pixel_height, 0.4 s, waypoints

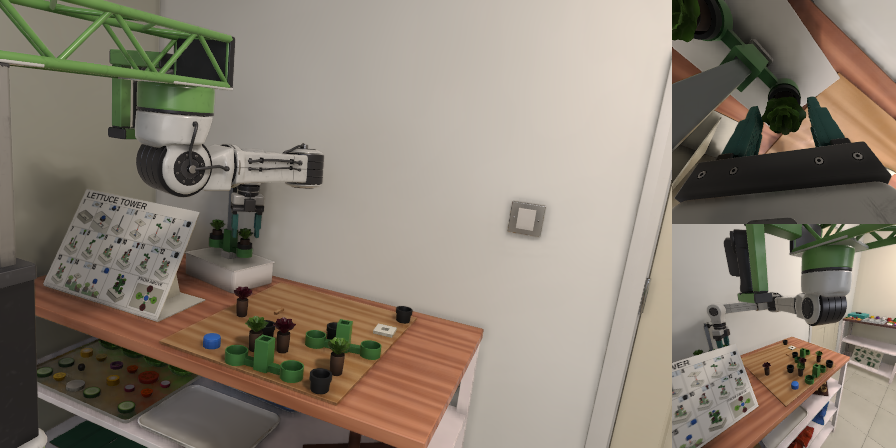R -244 402 1582, -1 100 0, 94 1 34, 59. Base. Camera 570, 2 21 98, 100 -10 0

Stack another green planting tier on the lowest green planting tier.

R248220212504504501497 B500500500
